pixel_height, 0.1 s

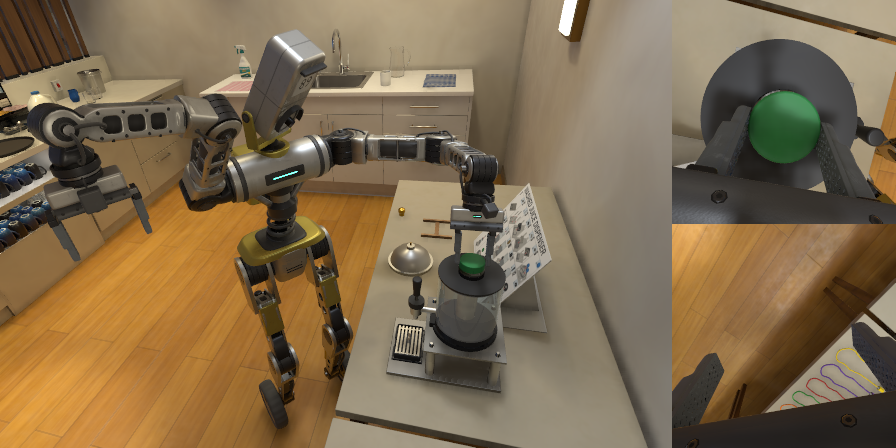R -431 378 573, 0 100 0, 81 0 59, 110. L 271 598 721, -8 94 -34, -97 1 25, 56. Base. Camera 941, -4 55 83, 100 8 0

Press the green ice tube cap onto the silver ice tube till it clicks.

R111238562500500500500 L471263328501500500490 B500500500
